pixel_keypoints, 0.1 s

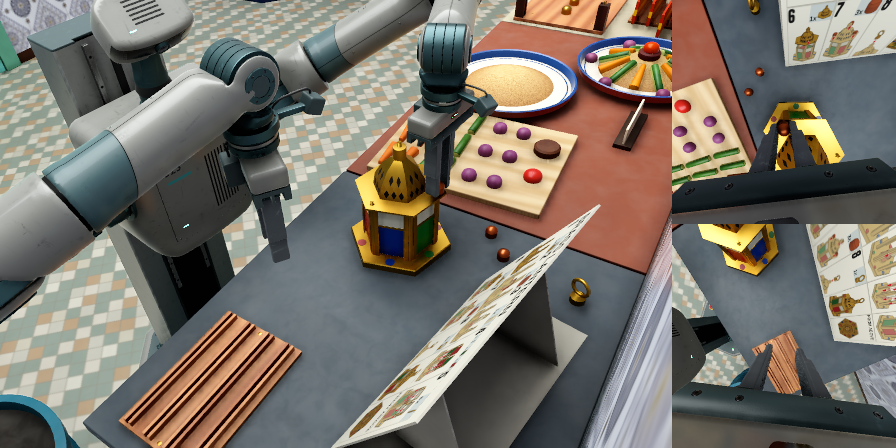R -87 24 810, 8 74 67, 35 61 -71, 42. L 182 -71 1018, 8 73 67, -65 55 -52, 22. Base. Camera 794, -8 -74 -67

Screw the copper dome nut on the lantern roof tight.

R424424500 L603355500592445504607434496 B500500500
